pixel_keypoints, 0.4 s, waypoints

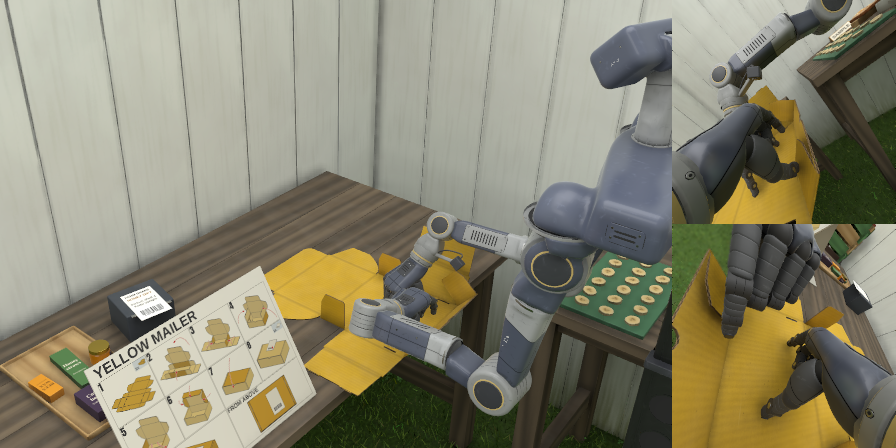R 160 218 1816, -1 87 50, -88 23 -41, 74, tips 15 -14 122, 15 106 123, 6 44 74, -10 40 66, -21 39 59. L 204 226 1709, 32 56 77, -56 76 -33, 35, tips 14 -13 124, 15 -82 125, 6 -44 75, -10 -40 66, -21 -39 59. Base. Camera 1904, 0 -87 -50

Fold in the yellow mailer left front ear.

R567578505578633503551647506t495506501i499501500m500500501r500500501l500500500 L568558470569621468578583478t501509500i500493500m500500500r500500501l500500500 B500500500
